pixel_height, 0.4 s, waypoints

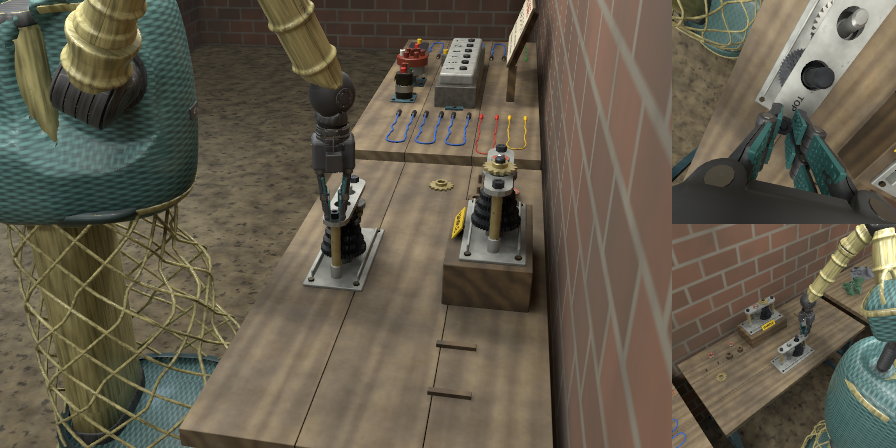R -19 620 1323, 0 100 1, 100 0 4, 15. Base. Camera 784, -1 44 90, 100 3 0

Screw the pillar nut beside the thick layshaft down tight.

R333206164500597502485 B500500500
